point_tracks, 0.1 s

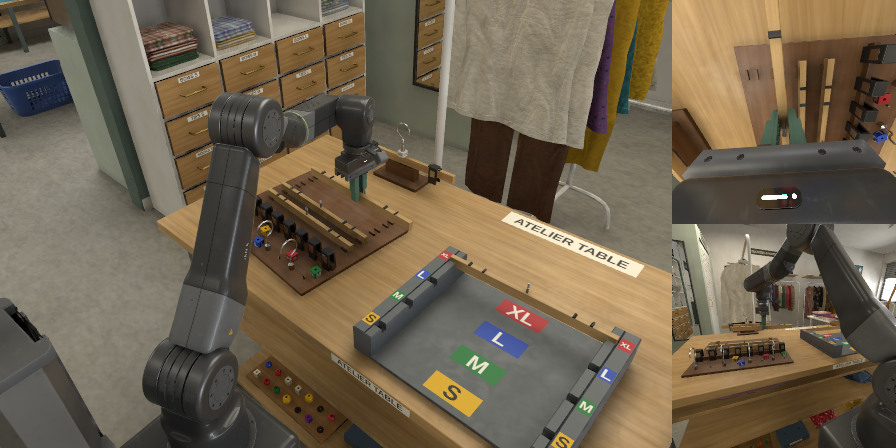R 57 -74 1312, 4 80 60, -75 42 -51, 11. Base. Camera 834, -5 -80 -59
0: (356.6, 151.9, 1.240)
1: (361.9, 191.4, 1.320)
2: (352.9, 196.3, 1.304)
base: (0.000, 0.000, 0.000)

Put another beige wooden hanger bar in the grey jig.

0: (369.8, 159.9, 1.204)
1: (373.0, 201.1, 1.280)
2: (367.2, 204.4, 1.270)
